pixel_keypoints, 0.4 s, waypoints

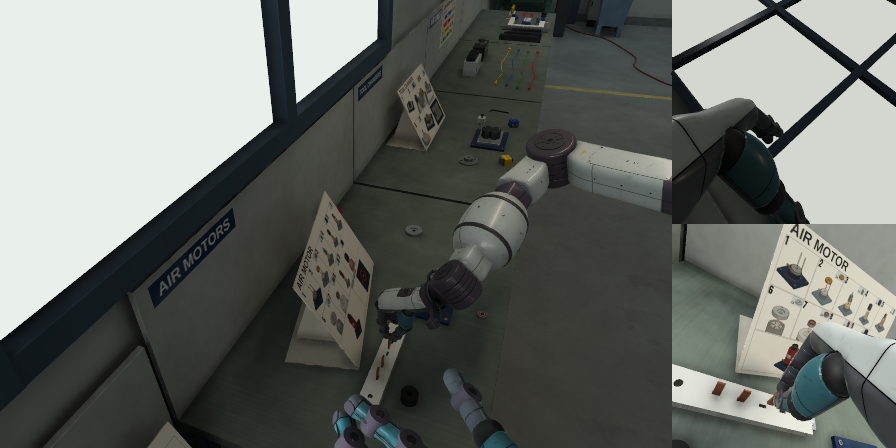R 135 272 1197, -7 80 60, -82 -38 42, 0, tips 21 48 153, 25 67 155, 9 54 82. L 73 168 460, -51 -62 60, 76 0 65, 119, tips 21 14 152, 30 -130 154, 6 -130 154. Base. Camera 1003, -2 -82 -58

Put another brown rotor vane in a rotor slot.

R577555503573611504566604506t501509497i501491497m500501497 L665899498619735499523787498 B500500500
